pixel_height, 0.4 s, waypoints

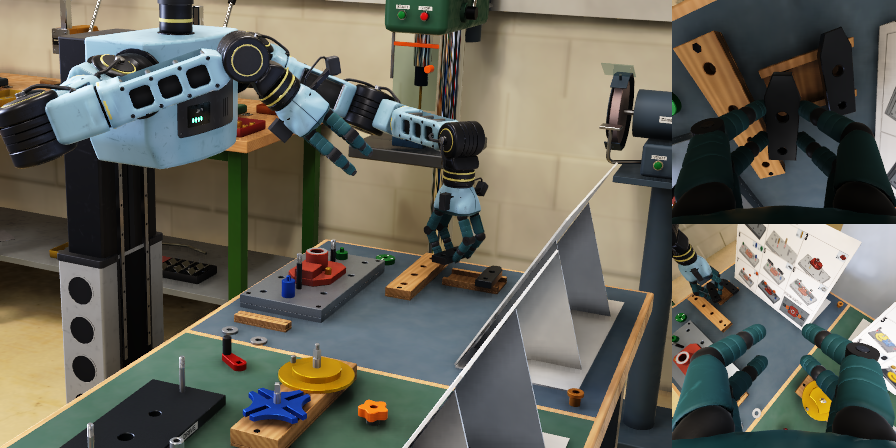R 32 324 1439, 71 67 22, 30 0 -96, 34, tips 19 -25 131, 19 25 131, -19 25 131, -19 -26 131. L 245 590 1796, 0 100 0, 73 0 -68, 25, tips 19 19 129, 19 -22 131, -19 -22 131, -19 19 130. Base. Camera 655, 1 29 96, 100 -3 0

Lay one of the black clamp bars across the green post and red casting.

R350154331500500500499t500500500i500500500m500500500r500500500 L433244085500568500485t500474487i500544472m500542474r500462477
